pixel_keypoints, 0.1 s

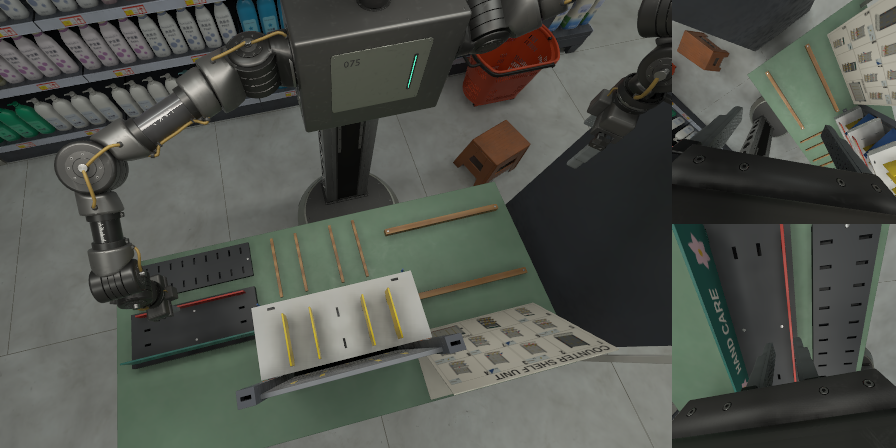R -467 229 969, 0 38 93, -35 -87 35, 26. L 521 -175 707, 1 36 93, -52 80 -31, 110. Base. Camera 1109, -1 -36 -93

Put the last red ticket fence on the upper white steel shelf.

R317607546339628542337606541 L791315500 B500500500
